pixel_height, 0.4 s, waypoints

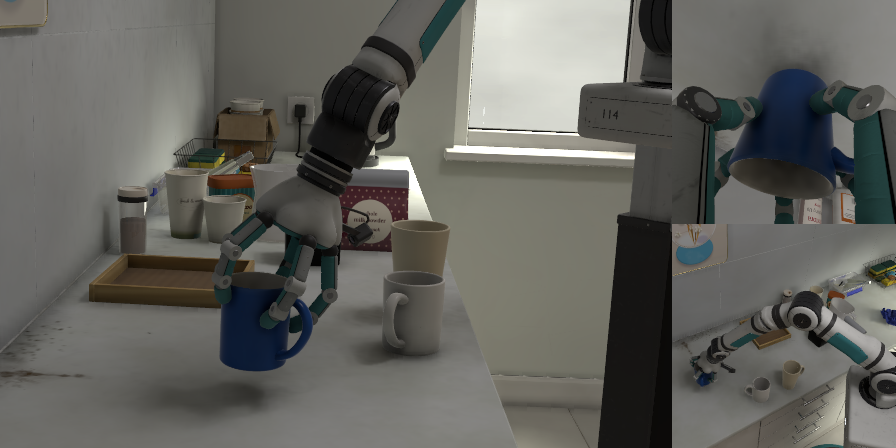R -76 323 1146, -43 90 -11, -19 -21 -96, 74, tips 0 -42 146, 45 -15 146, 27 37 146, -28 39 146, -42 -14 146. Camera 429, 1 20 98, 100 -4 0

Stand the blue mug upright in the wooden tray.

R210261118500499499486t500527489i461513483m476468482r523467484l536513483
